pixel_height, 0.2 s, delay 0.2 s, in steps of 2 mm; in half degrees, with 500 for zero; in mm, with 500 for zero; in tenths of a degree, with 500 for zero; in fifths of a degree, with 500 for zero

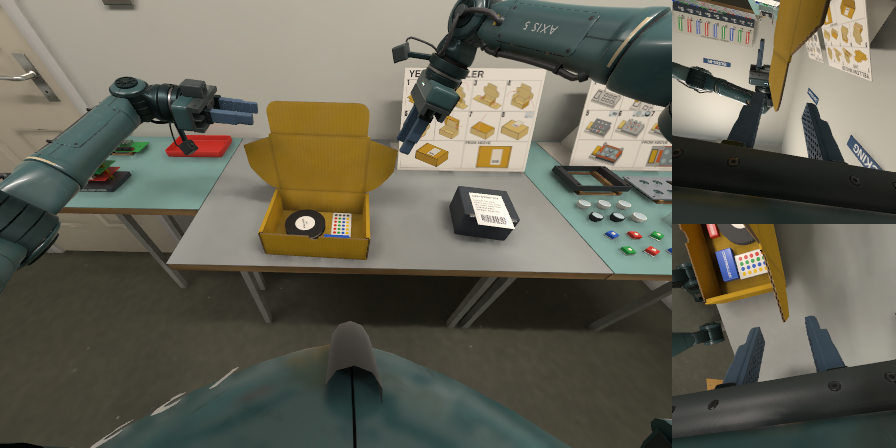R 145 245 480, -32 95 1, 8 1 100, 44. L -174 195 501, 99 13 4, -4 -4 100, 41. Base. Head 3 46. Camera 1262, 0 72 70, 100 0 0

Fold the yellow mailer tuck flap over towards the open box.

R404140509500500500500 L250111534497501495500 B500500500 E500500
